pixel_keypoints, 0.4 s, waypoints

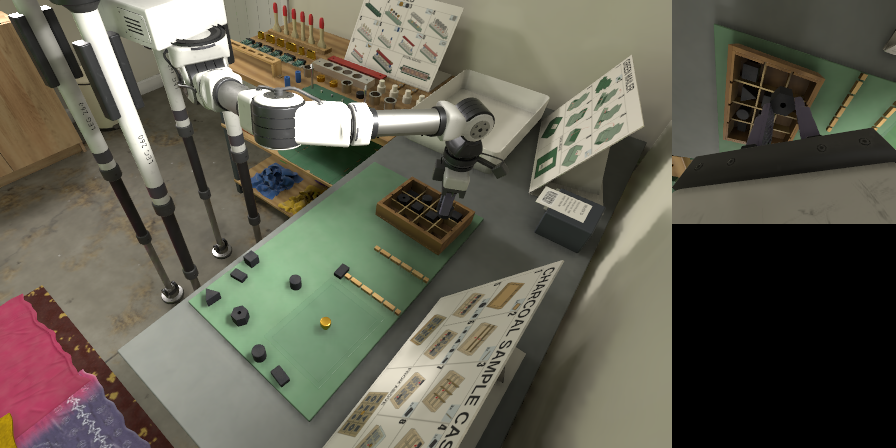R 253 -45 898, -2 69 73, -21 71 -67, 30. Base. Camera 1526, 2 -69 -72

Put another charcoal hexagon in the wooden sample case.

R624417526612467521612486527 B500500500
